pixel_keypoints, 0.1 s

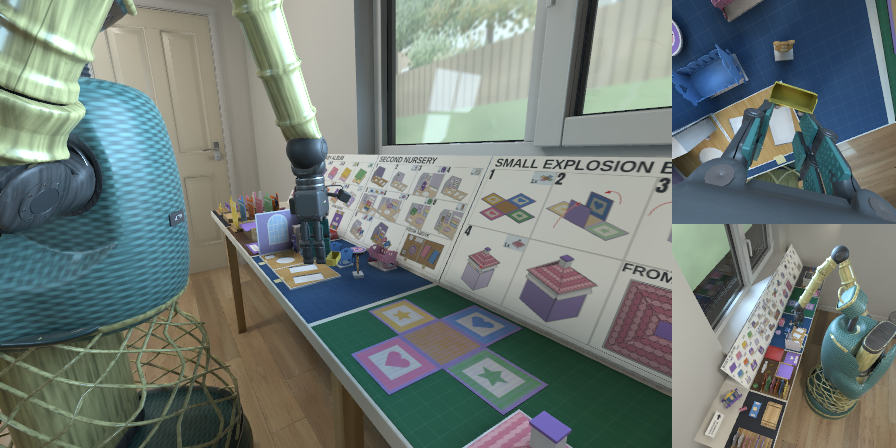R -43 65 723, 8 97 23, -23 25 -94, 36. Camera 304, -5 -97 -24

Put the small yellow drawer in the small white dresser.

R460450542467520538465529548
